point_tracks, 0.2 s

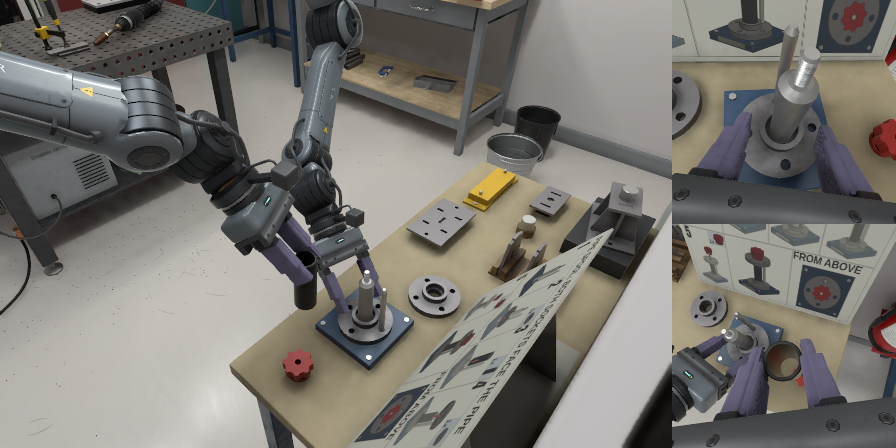R -43 56 626, 58 71 39, -25 62 -74, 33. L 42 133 811, 41 91 -6, -85 35 -40, 62. Base. Camera 689, -1 -77 -64
0: (246.4, 200.0, 0.579)
1: (309.4, 250.8, 0.646)
2: (297.7, 277.1, 0.606)
10: (331.2, 235.9, 0.818)
11: (339.0, 307.0, 0.795)
12: (376.9, 287.9, 0.827)
base: (0.000, 0.000, 0.000)

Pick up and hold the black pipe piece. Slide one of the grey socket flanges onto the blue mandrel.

0: (272.7, 187.4, 0.600)
1: (329.3, 244.6, 0.654)
2: (325.5, 254.0, 0.639)
10: (328.4, 218.0, 0.824)
11: (336.1, 288.0, 0.801)
12: (373.9, 269.7, 0.834)
